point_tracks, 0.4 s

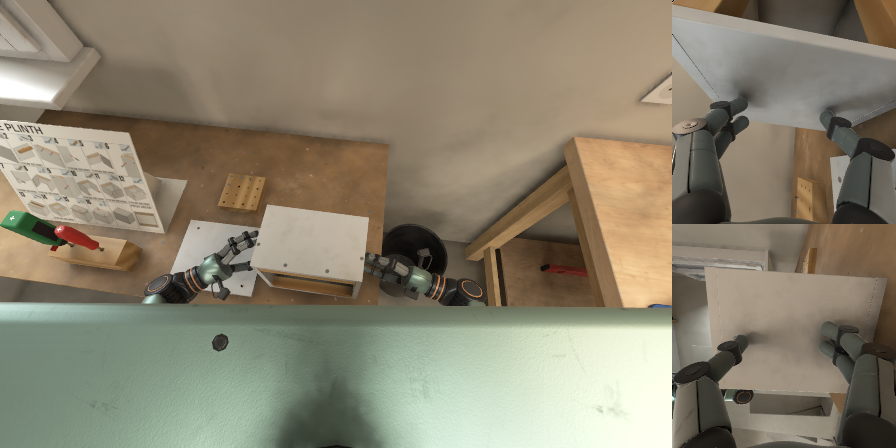R 84 93 688, -92 -34 16, 4 33 94, 80, tips 0 -49 146, 12 48 147, -12 48 146. L -193 60 705, 87 -44 21, 5 51 86, 80, tips 0 49 145, 12 -48 147, -12 -48 147. Base. Camera 774, 0 -42 -91
0: (416.2, 278.9, 0.669)
1: (370.6, 256.1, 0.641)
2: (367.5, 264.4, 0.735)
3: (0.000, -0.049, 0.146)
4: (0.012, 0.048, 0.147)
5: (-0.012, 0.048, 0.146)
10: (213.1, 269.6, 0.680)
11: (264.2, 255.0, 0.748)
12: (252.7, 237.8, 0.662)
13: (0.000, 0.049, 0.145)
14: (0.012, -0.048, 0.147)
15: (-0.012, -0.048, 0.147)
base: (0.000, 0.000, 0.000)

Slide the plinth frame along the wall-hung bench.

0: (413.3, 278.5, 0.669)
1: (367.5, 255.7, 0.641)
2: (364.9, 264.2, 0.735)
10: (216.0, 269.8, 0.679)
11: (266.9, 255.2, 0.747)
12: (255.8, 237.9, 0.661)
13: (0.000, 0.050, 0.145)
